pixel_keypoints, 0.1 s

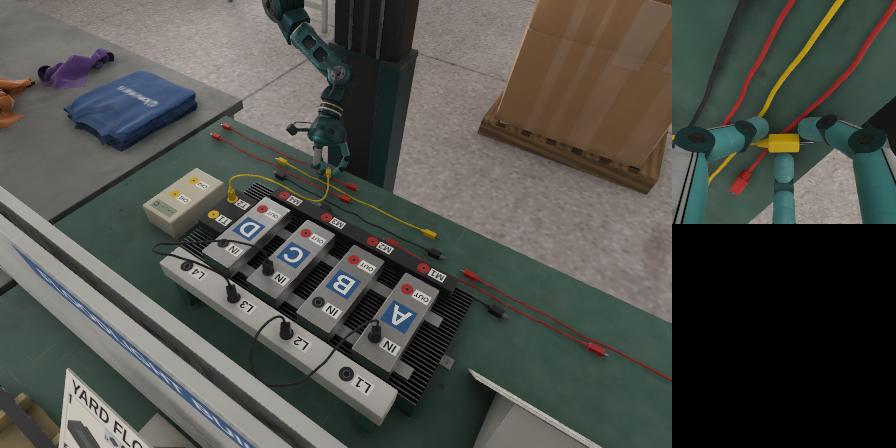R -25 -147 1147, -2 78 63, 49 -54 68, 32, tips 0 -25 152, 20 12 152, -21 12 153. Base. Camera 769, 3 -67 -74

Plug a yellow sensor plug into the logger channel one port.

R490359500486424503493414498t500505500i496498500m505497500 B500500500
